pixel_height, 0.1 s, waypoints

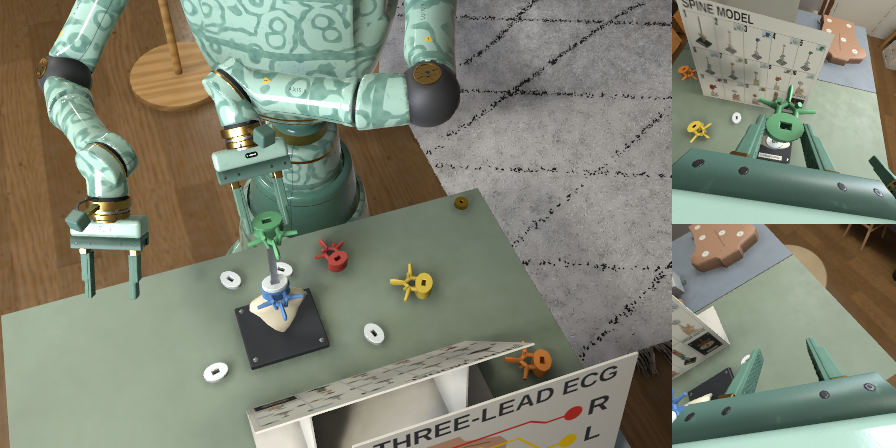R -360 1002 627, -3 77 -64, -100 0 4, 61. L -108 899 688, 22 73 -65, -95 1 -31, 47. Base. Camera 1218, 0 80 60, 100 0 0

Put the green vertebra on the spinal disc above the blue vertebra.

R112289216500499500500 L266226303500500500490 B500500500
